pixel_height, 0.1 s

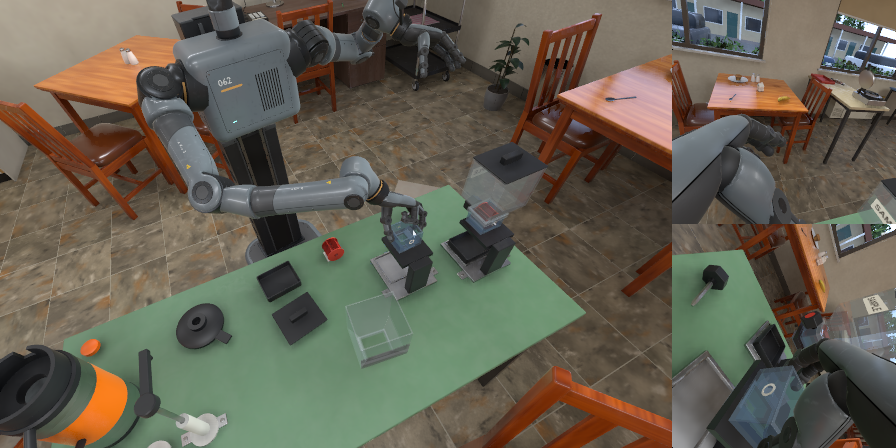R 140 668 536, 20 87 -46, 91 2 43, 65, tips 16 6 123, 27 88 125, 6 88 125, -14 42 57. L 260 390 876, 34 67 -66, -89 1 -45, 96, tips 17 13 122, 29 -106 123, 6 -107 125, -18 -107 121. Base. Camera 840, -5 76 65, 100 7 0

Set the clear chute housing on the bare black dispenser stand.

R403230172500500500503t500498500i500502500m500502500r500499500 L441066450 B500500500
